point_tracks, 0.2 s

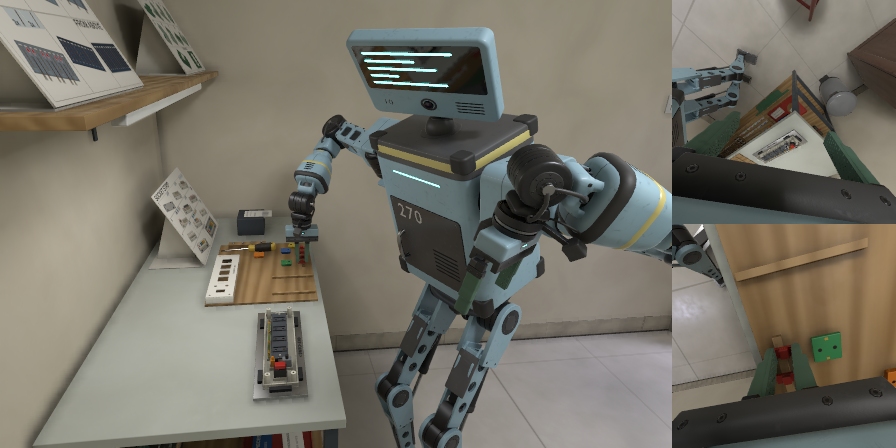R -121 122 1608, -2 94 35, -99 2 -13, 20. L 236 109 723, -18 84 51, -74 23 -63, 110. Base. Camera 715, 2 -94 -35
0: (300.9, 225.9, 1.566)
1: (306.7, 257.3, 1.611)
2: (295.3, 257.7, 1.606)
10: (512.2, 228.5, 0.661)
11: (460.2, 305.1, 0.682)
12: (503.8, 278.8, 0.764)
base: (0.000, 0.000, 0.000)

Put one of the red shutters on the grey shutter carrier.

0: (300.8, 226.4, 1.567)
1: (303.8, 257.9, 1.610)
2: (298.2, 258.1, 1.608)
10: (511.7, 228.6, 0.661)
11: (459.8, 305.1, 0.682)
12: (503.5, 278.8, 0.764)
